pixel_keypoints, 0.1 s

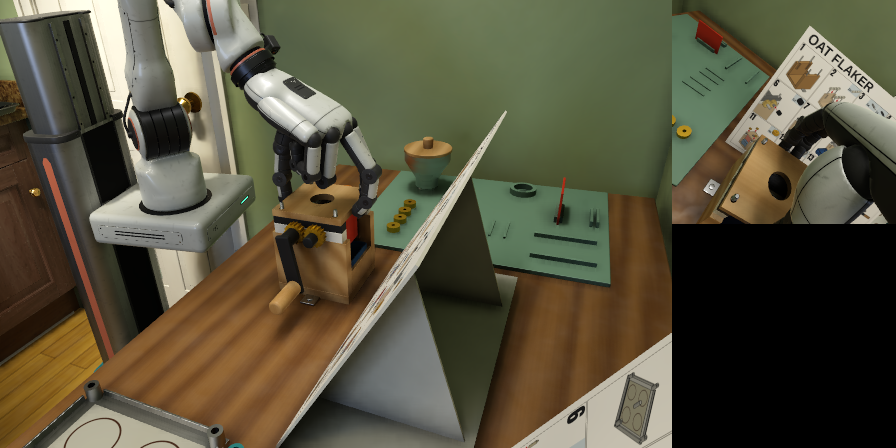R -19 -42 770, 6 89 46, 91 14 -39, 105, tips 21 1 177, 33 127 178, 9 127 178, -13 57 84, -30 57 76. Base. Camera 463, -6 -89 -46

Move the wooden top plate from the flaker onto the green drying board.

R481339500455450496520463504t501518501i499490501m500492500r499501497l500501498 B500500500
